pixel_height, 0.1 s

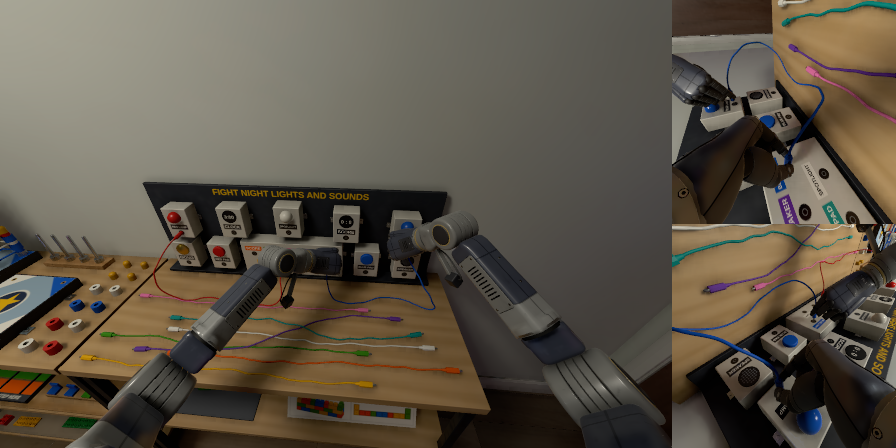R 205 441 550, 33 56 76, -90 43 8, 1, tips 13 35 124, 16 58 125, 7 44 64, -10 43 57, -22 41 52. L -23 515 569, 1 60 80, -99 -9 8, 1, tips 12 -35 125, 16 -57 126, 7 -45 64, -10 -43 57, -22 -42 52. Base. Camera 626, 0 54 84, 100 0 0

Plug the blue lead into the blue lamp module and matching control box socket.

R404248185500500500499t502511497i501491497m500501499r500500499l500501499 L328262111500500500499t502488496i502513495m500500498r500500499l501500499 B500500500
